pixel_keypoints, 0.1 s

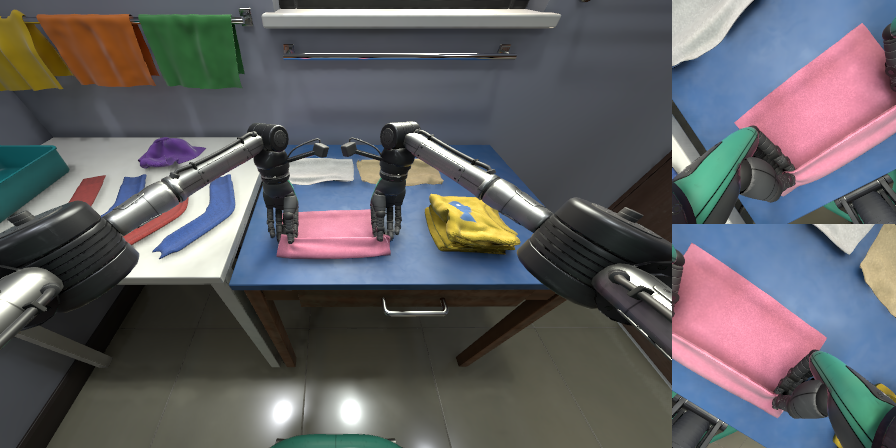R 101 26 565, -4 100 -8, -3 8 100, 0, tips 15 37 126, 20 52 126, 6 51 125, -12 47 122, -27 49 109. L -103 32 558, 9 99 -7, 3 -8 -100, 0, tips 15 -36 125, 21 -49 125, 2 -48 124, -12 -47 122, -28 -49 109. Base. Head 0 33. Camera 1206, 0 -69 -72

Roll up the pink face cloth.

R543437496543513510541512510t505545477i499478489m499490495r500500500l500501500 L451440497454517510455516510t505461479i498521489m503508495r500500500l500499500 B500500500
